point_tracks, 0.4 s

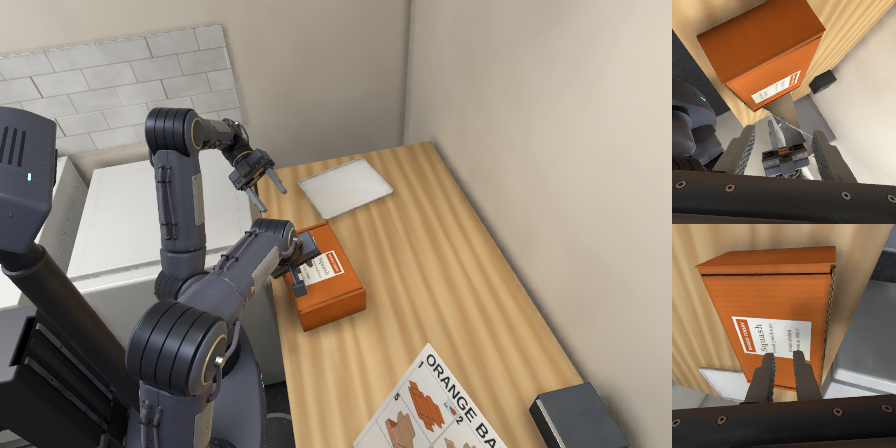R -75 93 1012, 17 31 94, -88 48 1, 19. L -160 -64 1126, 59 77 -26, 73 -64 -24, 60. Base. Camera 933, -6 -70 -72
0: (287.3, 251.1, 0.900)
1: (309.3, 260.2, 1.012)
2: (294.2, 268.4, 1.012)
10: (245.7, 162.7, 1.157)
11: (282.4, 187.2, 1.116)
12: (260.2, 208.0, 1.136)
base: (0.000, 0.000, 0.000)

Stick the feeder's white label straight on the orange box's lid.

0: (287.9, 278.1, 0.816)
1: (324.8, 281.3, 0.923)
2: (291.6, 300.8, 0.927)
10: (245.7, 162.7, 1.157)
11: (282.5, 187.2, 1.116)
12: (260.3, 208.0, 1.136)
